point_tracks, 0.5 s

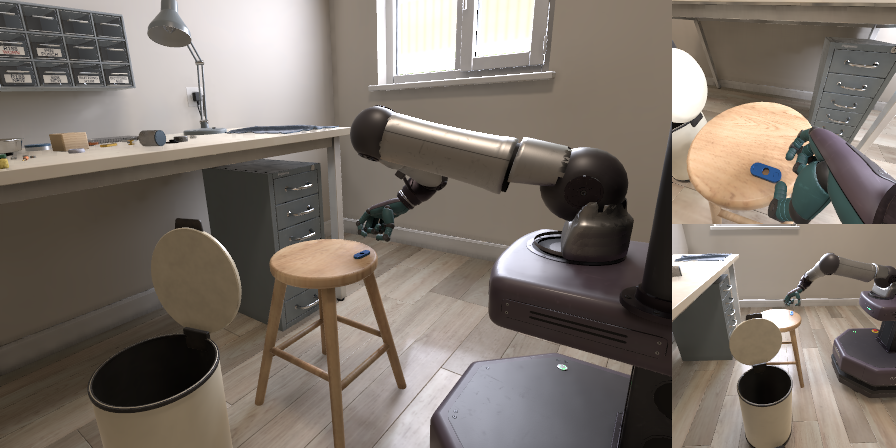R 93 45 1091, -33 93 -14, -74 -16 66, 19, tips 17 23 106, 17 70 107, 6 43 74, -10 41 66, -21 39 59. Camera 844, -5 -96 -29
0: (383.4, 198.6, 1.108)
1: (375.2, 241.0, 1.078)
2: (363.8, 238.2, 1.103)
3: (0.017, 0.023, 0.106)
4: (0.017, 0.070, 0.107)
5: (0.006, 0.043, 0.074)
6: (-0.010, 0.041, 0.066)
7: (-0.021, 0.039, 0.059)

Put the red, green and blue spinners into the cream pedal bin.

0: (373.0, 212.7, 1.090)
1: (366.5, 257.0, 1.066)
2: (354.4, 253.7, 1.093)
3: (0.016, 0.022, 0.106)
4: (0.017, 0.072, 0.107)
6: (-0.010, 0.041, 0.067)
7: (-0.021, 0.039, 0.060)
